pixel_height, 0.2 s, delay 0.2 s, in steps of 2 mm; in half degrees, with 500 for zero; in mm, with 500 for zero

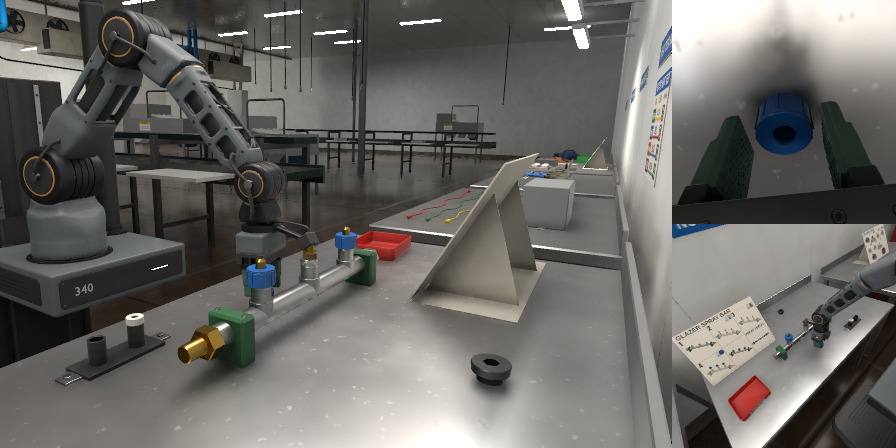R -129 284 821, 1 100 -1, -30 0 -95, 52. Camera 1178, 0 20 98, 100 -2 0

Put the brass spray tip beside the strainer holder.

R264239489495501487484
